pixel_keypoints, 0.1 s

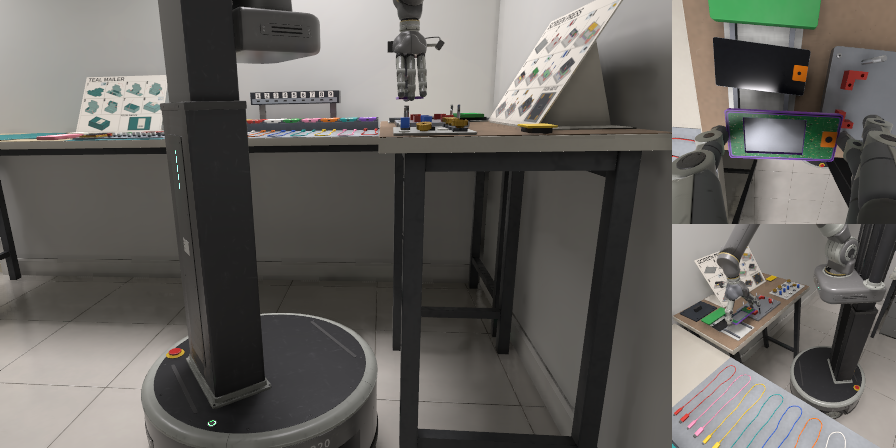R 222 -396 1364, 3 97 25, -7 25 -97, 145, tips 0 -86 177, 30 108 170, 0 82 179, -30 107 170. Base. Camera 909, -2 -97 -26

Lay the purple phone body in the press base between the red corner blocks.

R579237455576304453580301458t500510503i500500499m500484503r500492505 B500500500
